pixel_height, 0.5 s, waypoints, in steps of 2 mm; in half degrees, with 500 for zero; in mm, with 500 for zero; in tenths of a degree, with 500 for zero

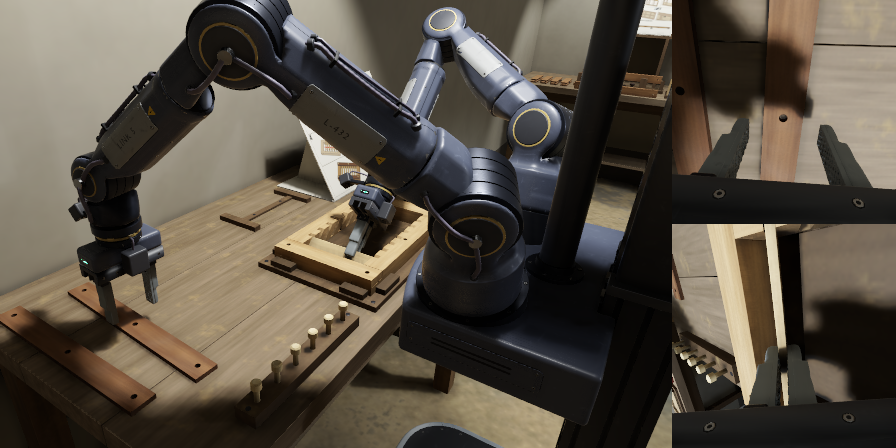R 44 476 843, -39 71 -59, 39 71 59, 6. L -314 472 647, 0 100 0, 60 0 80, 60. Base. Camera 1338, 1 44 90, 100 -2 0

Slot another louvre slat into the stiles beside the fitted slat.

R353248433500500500515 L131304433500500500500 B500500500
